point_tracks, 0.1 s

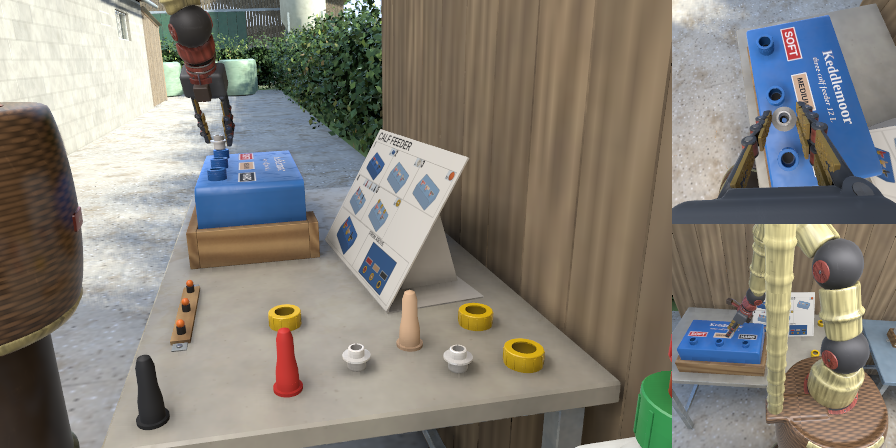R -280 -213 1296, 3 65 76, 100 -3 -1, 39. Camera 1197, -4 -95 -29
0: (206.4, 91.0, 1.205)
1: (204.6, 133.7, 1.297)
2: (229.5, 132.8, 1.296)

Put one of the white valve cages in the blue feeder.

0: (206.4, 93.4, 1.227)
1: (205.8, 135.1, 1.318)
2: (227.9, 134.3, 1.318)
